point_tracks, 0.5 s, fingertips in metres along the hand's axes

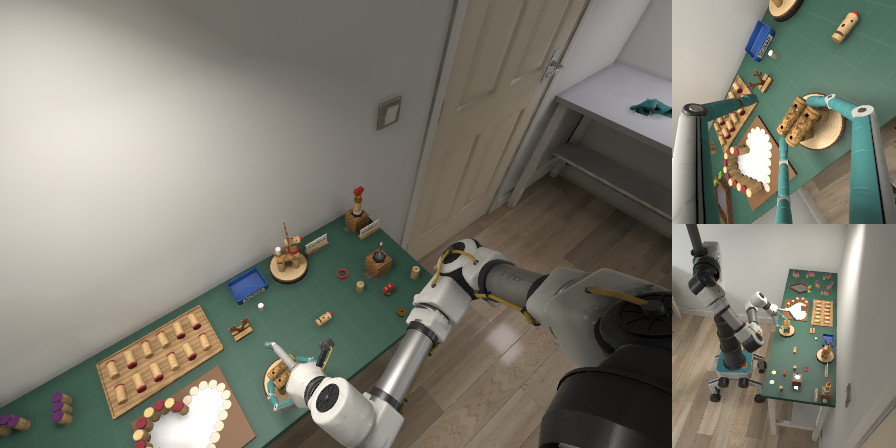R -129 323 824, -48 9 87, 50 85 19, 82, tips 0 -52 200, 39 23 200, -40 22 200. Base. Camera 940, 0 -65 -76
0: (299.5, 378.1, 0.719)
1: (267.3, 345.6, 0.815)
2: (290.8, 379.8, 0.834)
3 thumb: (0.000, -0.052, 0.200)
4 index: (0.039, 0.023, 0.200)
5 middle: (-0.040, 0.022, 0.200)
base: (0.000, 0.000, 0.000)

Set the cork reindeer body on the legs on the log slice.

0: (299.6, 378.8, 0.722)
1: (269.4, 348.8, 0.819)
2: (289.3, 377.9, 0.836)
4 index: (0.036, 0.022, 0.200)
5 middle: (-0.036, 0.022, 0.200)
